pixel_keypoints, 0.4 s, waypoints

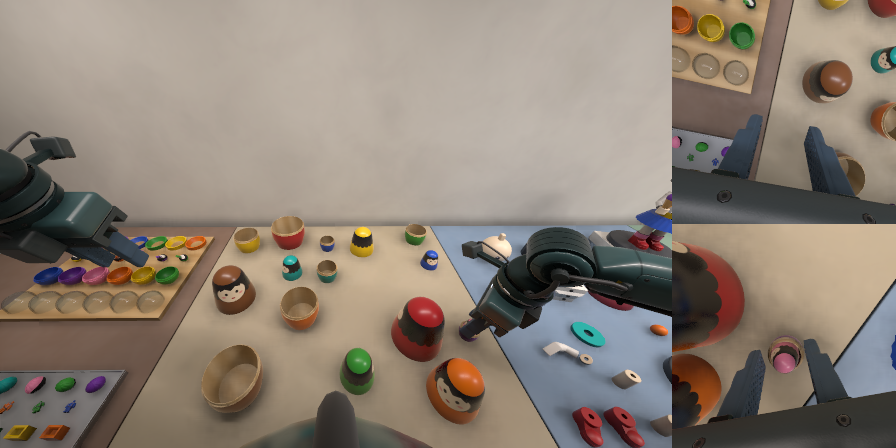R 267 192 437, -12 72 69, 71 -42 56, 38. L -319 50 332, 0 57 82, 100 -1 1, 41. Base. Head 0 36. Camera 1256, 0 -81 -59

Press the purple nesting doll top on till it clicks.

R728490237660589282671559300 L195473500 B500500500
